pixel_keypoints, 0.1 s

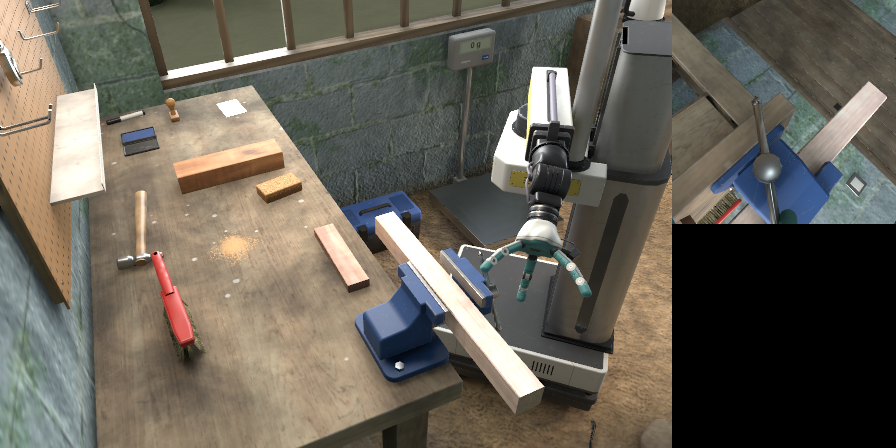R 379 135 1055, -30 91 -30, -17 -35 -92, 142, tips 0 -109 127, 93 54 130, -90 57 131. Camera 1688, -7 -79 -61

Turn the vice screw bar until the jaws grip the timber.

R691519524677607541680597544t500500499i502501498m494500497
